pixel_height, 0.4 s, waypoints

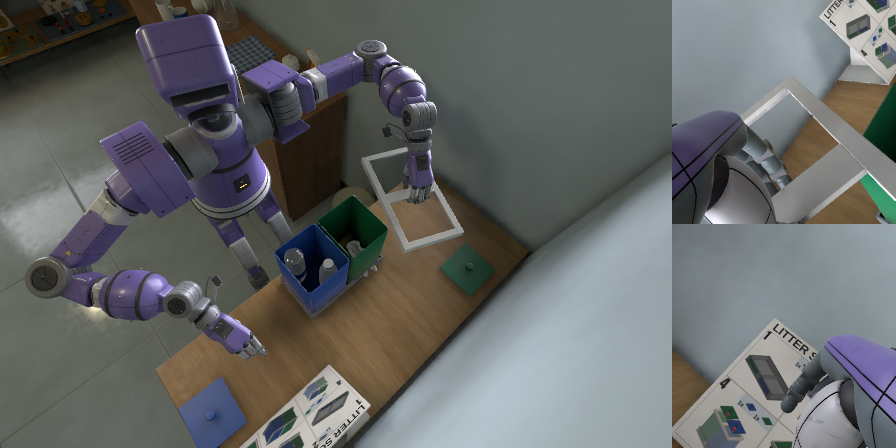R -191 904 130, 35 91 -24, 75 -42 -51, 27, tips 15 18 124, 15 76 125, 6 43 74, -10 40 66. L 231 794 543, -2 100 1, -22 -1 98, 27, tips 16 -26 124, 20 -68 125, 3 -67 125, -12 -66 121. Base. Camera 1145, 2 88 48, 100 -2 0

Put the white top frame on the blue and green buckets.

R255346241500500500501t500500500i500500500m500500499r500500500 L395188408501536502485t499468488i500519494m501509497r500504499
